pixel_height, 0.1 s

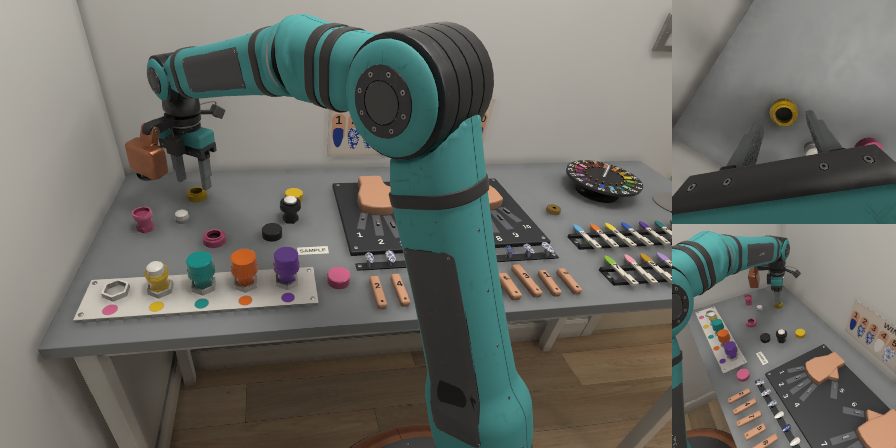R -289 481 808, 0 100 0, 90 0 -43, 59. Camera 527, 3 59 81, 100 -5 0

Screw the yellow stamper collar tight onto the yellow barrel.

R193180042500499500500
